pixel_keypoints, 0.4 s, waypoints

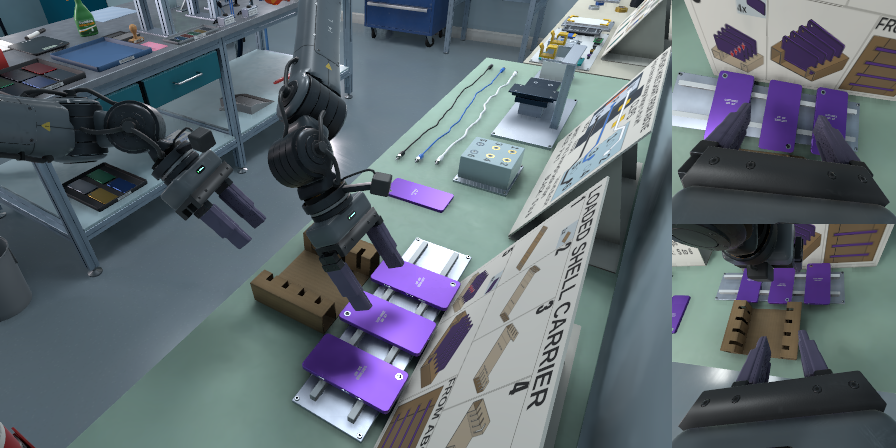R -133 7 698, 69 67 26, -31 60 -74, 40. L 60 81 676, 51 82 26, -54 54 -64, 88. Base. Camera 586, -3 -78 -62

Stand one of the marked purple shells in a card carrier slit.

R350422500 L506530547528662545562592542 B500500500
